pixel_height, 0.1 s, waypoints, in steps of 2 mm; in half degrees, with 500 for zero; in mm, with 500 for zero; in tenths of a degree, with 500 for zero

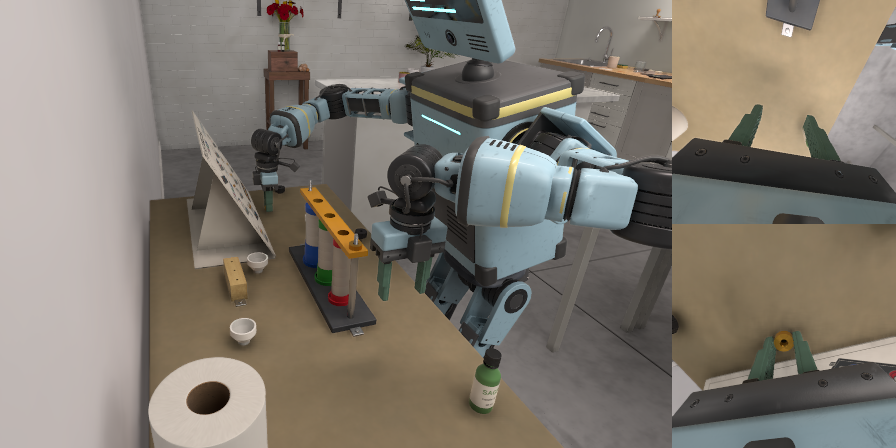R -189 602 1322, 0 100 0, 27 0 -96, 25. L 130 435 638, 1 100 0, 94 -1 35, 59. Base. Camera 1513, 2 45 89, 100 -4 0

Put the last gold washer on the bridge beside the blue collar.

R270193482500490500494 L404256568499500500503 B499500500
